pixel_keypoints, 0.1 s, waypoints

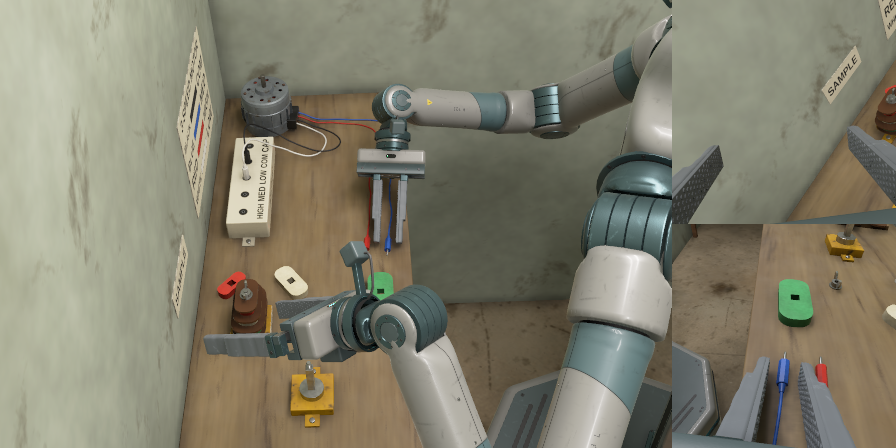R 99 24 1690, -5 99 -14, -99 -4 11, 30. L -113 136 1184, -76 10 65, 61 -25 75, 128. Base. Camera 1257, -5 -69 -72

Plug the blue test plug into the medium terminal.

R553425500556517501546517499 L482647500451624500376680500 B500500500
